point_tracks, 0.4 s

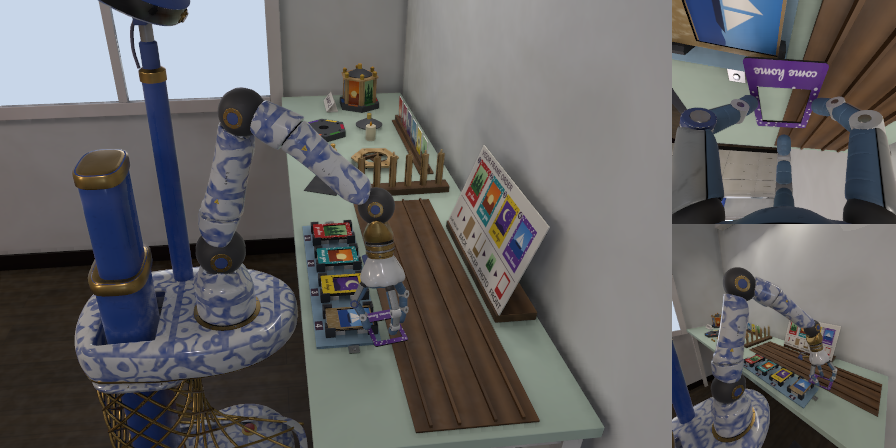R 106 207 1241, 10 97 23, 97 -4 -25, 61, tips 0 -41 147, 34 24 146, -28 16 145. Base. Camera 895, 0 -85 -52
0: (380.8, 267.5, 1.214)
1: (366.7, 322.1, 1.251)
2: (404.9, 322.0, 1.231)
3: (0.000, -0.041, 0.147)
4: (0.034, 0.024, 0.146)
5: (-0.028, 0.016, 0.145)
base: (0.000, 0.000, 0.000)

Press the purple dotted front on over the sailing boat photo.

0: (354.8, 262.1, 1.231)
1: (357.4, 317.6, 1.262)
2: (382.3, 303.2, 1.286)
3: (0.000, -0.035, 0.146)
4: (0.027, 0.016, 0.145)
